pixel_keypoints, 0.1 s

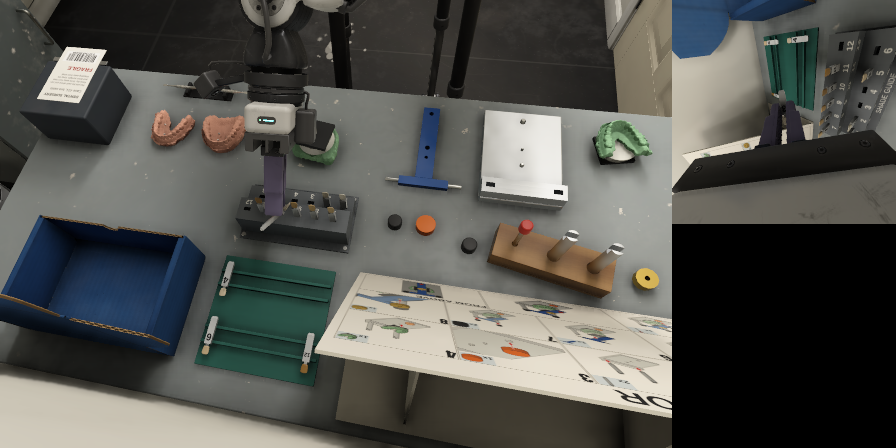R -74 -26 549, -6 93 35, 5 -35 94, 8. Base. Camera 609, -9 -42 -90

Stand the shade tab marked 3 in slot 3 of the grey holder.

R442297512439452518444445504
